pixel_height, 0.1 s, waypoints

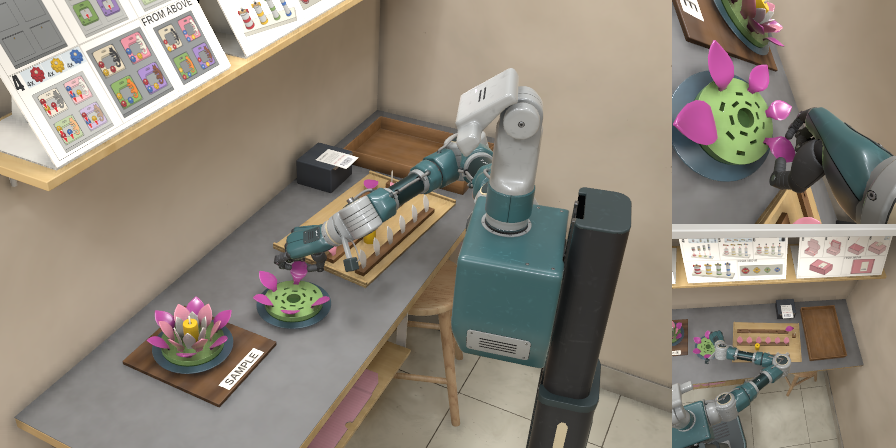R -86 1078 1420, -17 92 35, -99 -15 -9, 19, tips 17 23 106, 17 70 108, 6 45 63, -10 43 56, -22 41 51. Base. Camera 1125, 0 56 83, 100 0 0

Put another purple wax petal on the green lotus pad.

R297269047507499492485t500505499i501493497m500500500r500500500l501500501 B500500500
